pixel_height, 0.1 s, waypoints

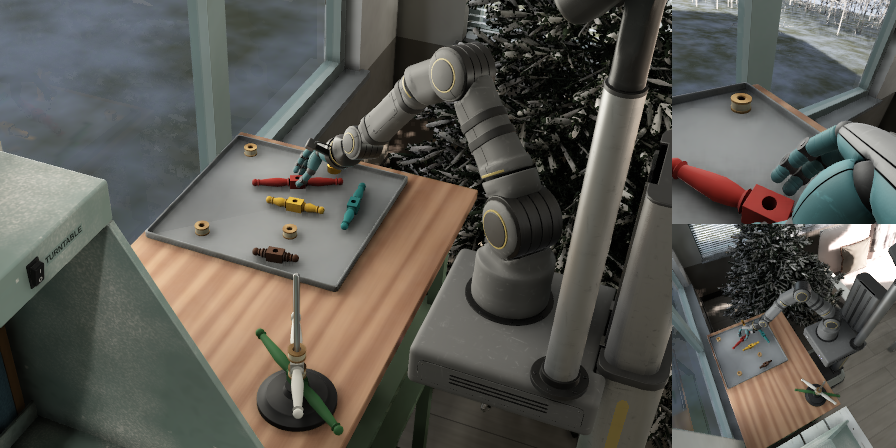R -52 1119 1648, -57 82 -3, -6 0 100, 34, tips 13 16 104, 18 63 106, 3 63 106. Base. Camera 1149, 1 60 80, 100 -2 0

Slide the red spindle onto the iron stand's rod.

R298179020500500500488t500506499i500496500m500497500 B500500500
